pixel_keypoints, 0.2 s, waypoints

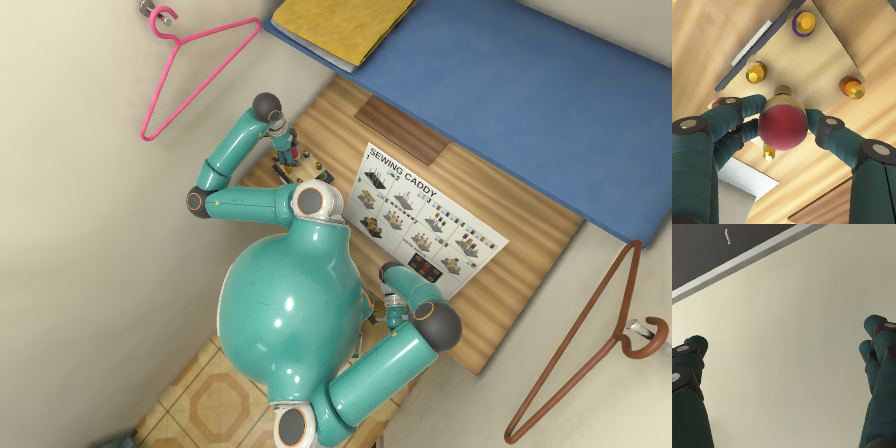R 171 363 882, 6 96 -29, 47 23 85, 126, tips 0 -75 146, 12 74 147, -12 74 147. L -135 -218 1068, 15 29 94, 8 -96 28, 31, tips 0 25 145, 12 -22 146, -12 -24 146. Base. Camera 1073, -13 -29 -95

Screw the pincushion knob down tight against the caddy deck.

R560636500 L444363500460388496453401503t500479492i500515495m500515495 B500500500
